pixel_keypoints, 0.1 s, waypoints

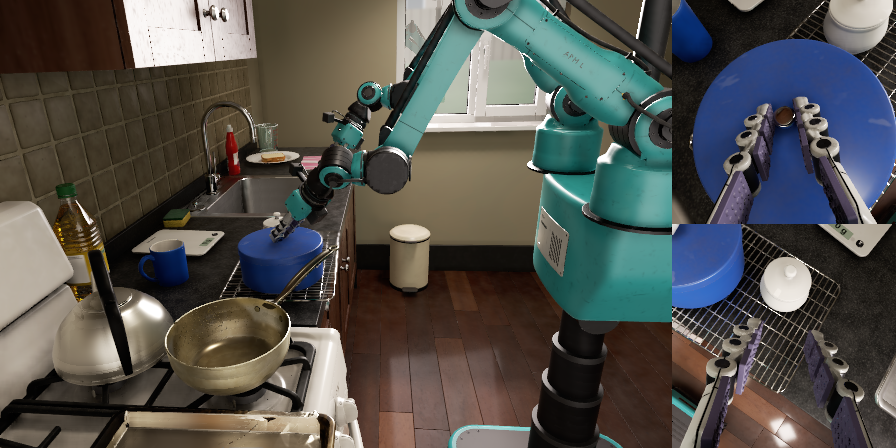R -45 -131 1253, -55 83 11, -33 -33 89, 42. L -128 21 1065, -51 51 70, 66 -30 69, 20. Camera 527, -4 -93 -36

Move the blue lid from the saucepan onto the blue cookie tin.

R507373501486432500480424500 L468472501454507508436519493
